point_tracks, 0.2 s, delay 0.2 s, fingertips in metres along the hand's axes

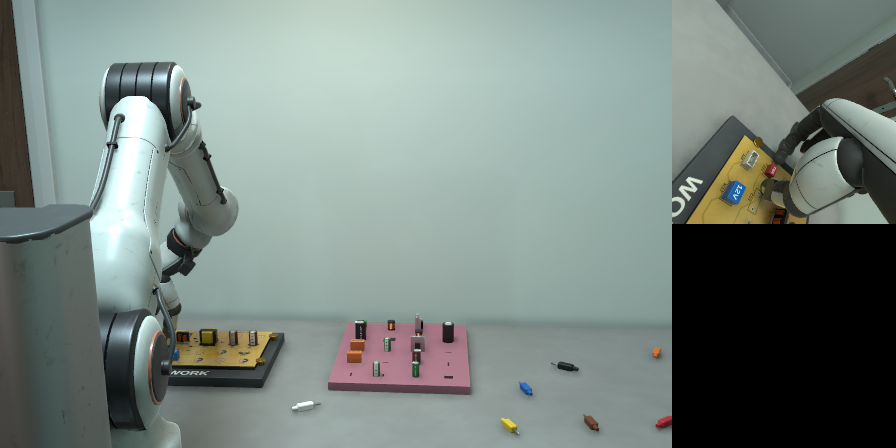R -345 210 1514, 5 89 45, -99 -1 12, 10, tips 30 42 177, 30 90 178, 8 57 91, -14 53 83, -30 54 77. Base. Camera 593, -3 -97 -23
0: (141.9, 279.9, 1.461)
1: (159.6, 335.0, 1.513)
2: (144.1, 334.6, 1.516)
3 thumb: (0.030, 0.042, 0.177)
4 index: (0.030, 0.090, 0.178)
5 middle: (0.008, 0.057, 0.091)
6 ring: (-0.014, 0.053, 0.083)
7 little: (-0.030, 0.054, 0.077)
base: (0.000, 0.000, 0.000)

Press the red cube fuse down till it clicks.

0: (142.3, 272.6, 1.464)
1: (158.4, 329.7, 1.511)
2: (143.0, 329.2, 1.514)
4 index: (0.030, 0.089, 0.178)
5 middle: (0.008, 0.058, 0.091)
6 ring: (-0.014, 0.054, 0.083)
7 little: (-0.029, 0.053, 0.078)
